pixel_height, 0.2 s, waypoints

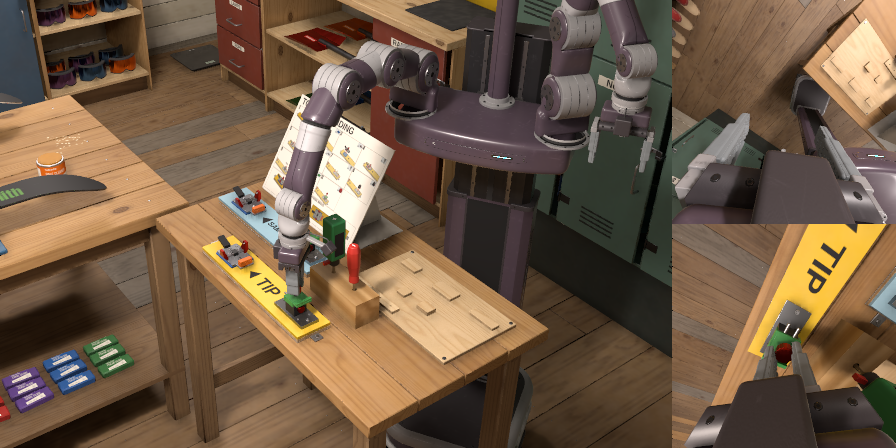R -91 1256 1656, 0 100 0, 25 0 97, 24. L 599 918 1651, 1 100 0, -92 0 39, 94. Base. Camera 1346, 0 55 84, 100 0 0

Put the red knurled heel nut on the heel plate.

R294286086500500500477 L616159429500500500500 B500500500
